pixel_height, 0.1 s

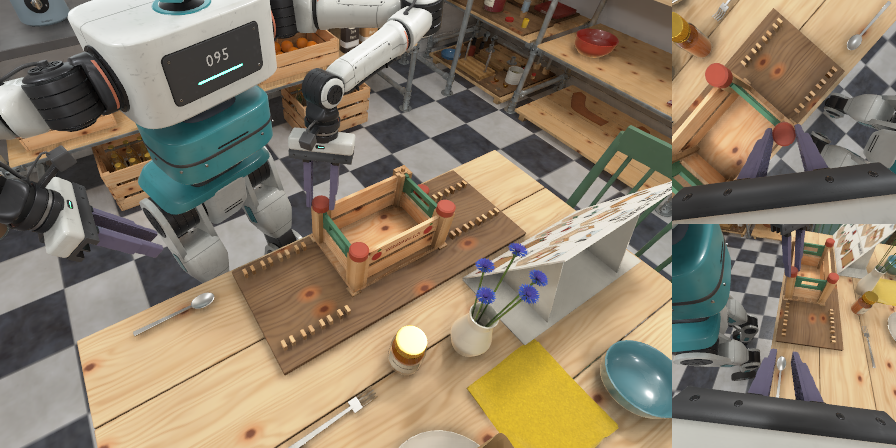R -325 560 422, 49 82 30, 52 0 -86, 27. L -26 646 605, -3 98 -17, -99 0 15, 40. Base. Camera 801, 1 77 64, 100 -1 0

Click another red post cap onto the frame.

R149242240 L320201155500500500514 B500500500
